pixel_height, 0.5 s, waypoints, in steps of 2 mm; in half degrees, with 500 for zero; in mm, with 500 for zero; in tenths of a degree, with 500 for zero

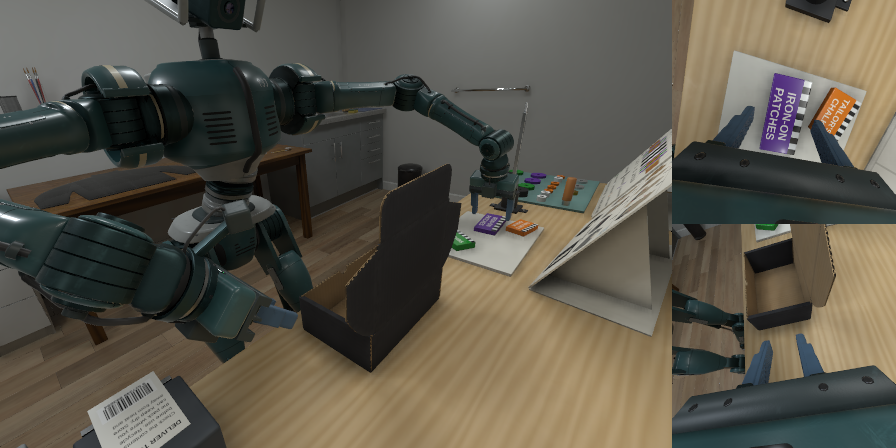R -92 266 327, 47 70 53, 75 0 -67, 34. L 425 371 851, 17 96 21, 77 0 -64, 80. Base. Camera 1224, -2 41 91, 100 5 0

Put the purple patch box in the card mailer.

R275311479 L487224412500500500500 B499500500
